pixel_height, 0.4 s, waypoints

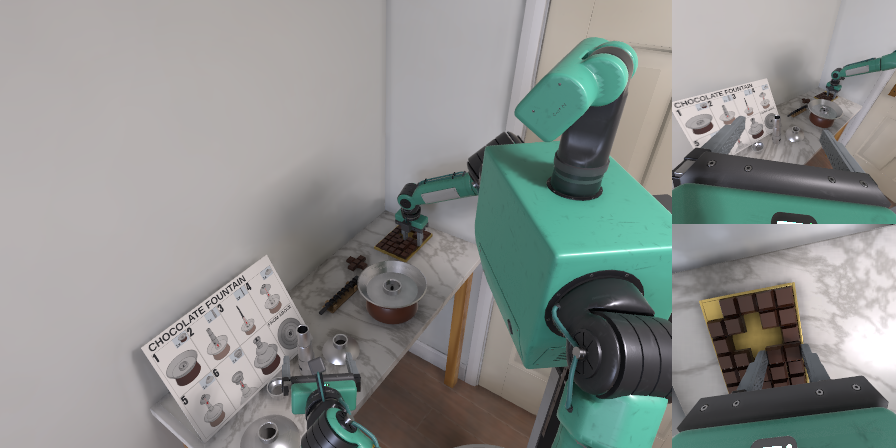R 222 1130 1432, 9 99 12, 78 0 -62, 50. L -77 774 612, -14 29 94, 99 11 12, 110. Base. Camera 1163, -3 59 81, 100 5 0

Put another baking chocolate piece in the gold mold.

R412240025500500499496 L317361389500500500500 B500500501
